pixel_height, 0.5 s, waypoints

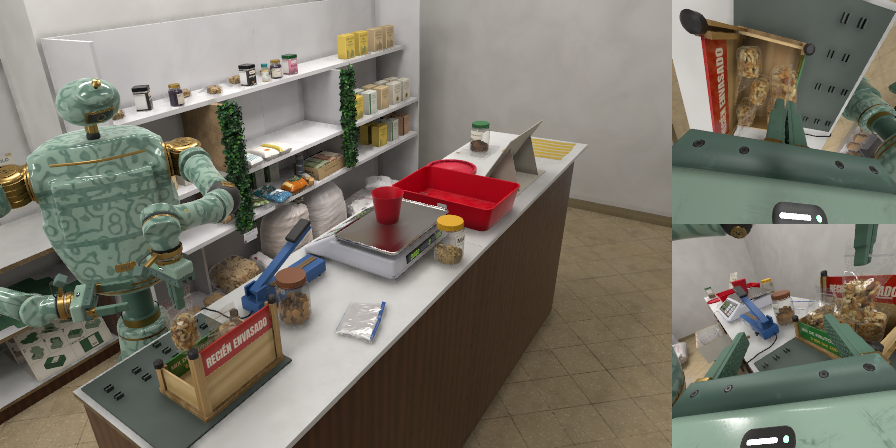R -586 734 1134, 96 4 29, 29 -1 -96, 100. L -408 690 1023, 0 100 0, -79 0 62, 2. Base. Camera 942, -2 44 90, 100 5 0

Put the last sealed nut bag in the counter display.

R124294207500500500500 L180316216500500500498
